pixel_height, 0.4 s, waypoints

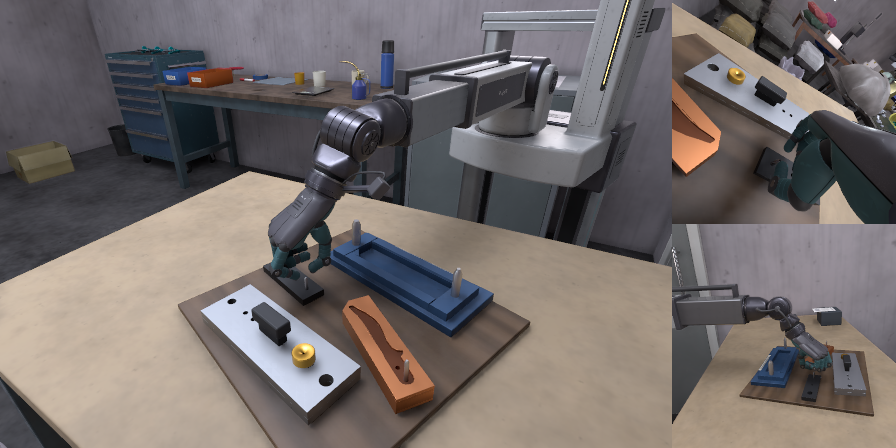R -60 361 495, 5 100 3, -84 6 -54, 3, tips 18 32 104, 19 63 104, 6 36 87, -9 32 79, -18 32 70. Base. Camera 407, -1 48 88, 100 3 0

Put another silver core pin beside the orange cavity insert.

R304285027500500500497t500505500i500495499m500500500r500500499l500500501 B500500500
